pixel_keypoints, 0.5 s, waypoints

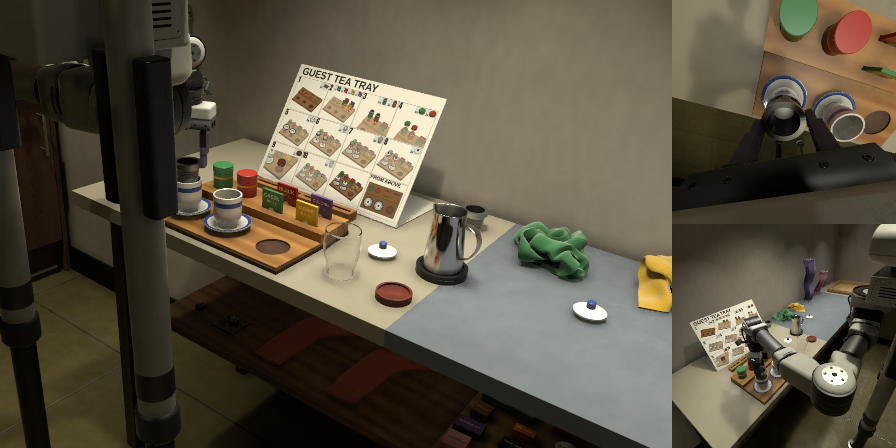R -306 -132 1374, -7 91 42, 99 11 -7, 57. Base. Camera 611, 7 -90 -42

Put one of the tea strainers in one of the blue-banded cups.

R351340509336421509368426509 B500500500
